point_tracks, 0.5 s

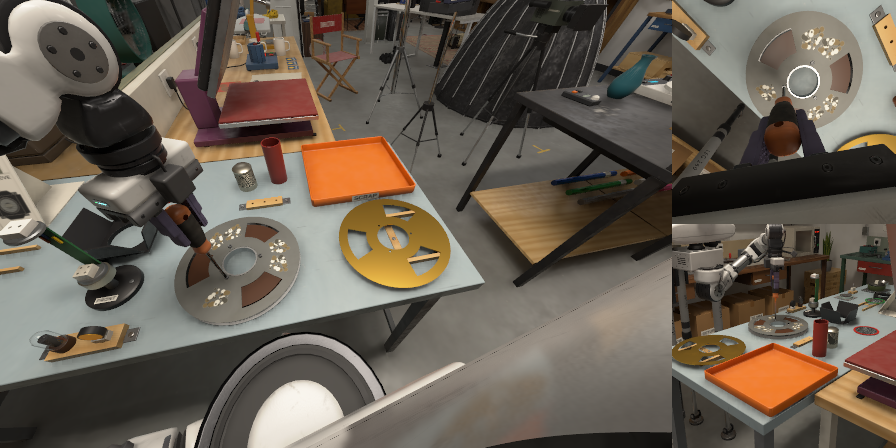R -227 7 347, 0 65 76, 27 -73 63, 31. Base. Camera 453, 0 -65 -76
0: (136.6, 160.7, 0.256)
1: (176.7, 240.6, 0.331)
2: (199.3, 216.0, 0.363)
base: (0.000, 0.000, 0.000)

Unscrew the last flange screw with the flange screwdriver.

0: (137.1, 159.7, 0.257)
1: (189.7, 236.2, 0.336)
2: (188.0, 217.6, 0.360)
